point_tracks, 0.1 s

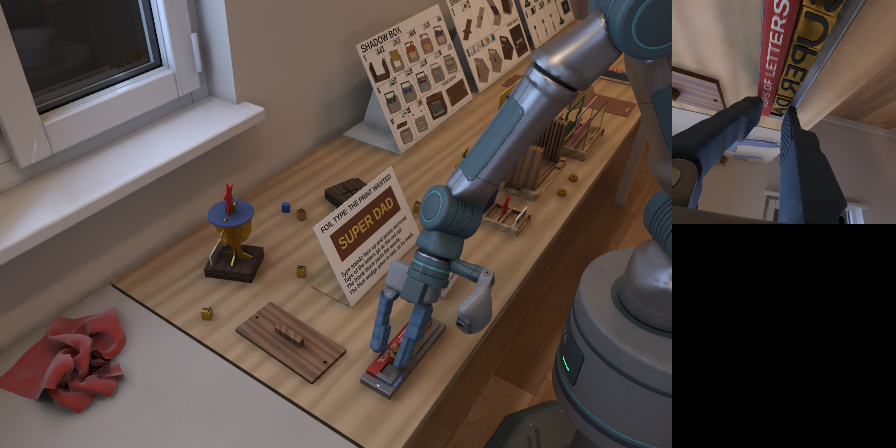R 102 216 948, -32 94 11, 80 33 -50, 28. Base. Camera 785, -1 -80 -60
0: (422.4, 287.2, 0.935)
1: (385.3, 349.9, 0.960)
2: (410.5, 362.8, 0.936)
base: (0.000, 0.000, 0.000)

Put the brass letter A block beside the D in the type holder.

0: (423.7, 276.7, 0.923)
1: (386.3, 340.4, 0.948)
2: (411.4, 353.3, 0.923)
